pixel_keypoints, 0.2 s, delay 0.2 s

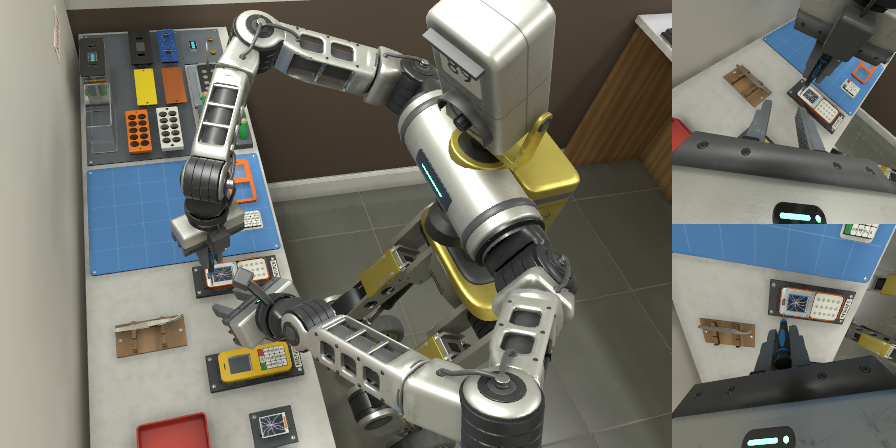R -221 60 1064, -12 61 78, 80 -41 44, 16. L -172 128 980, -65 -5 76, 65 -55 53, 34. Base. Camera 1006, 12 -61 -78

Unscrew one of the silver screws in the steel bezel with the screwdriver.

R373487502375556503376542500 L436633500 B500500500
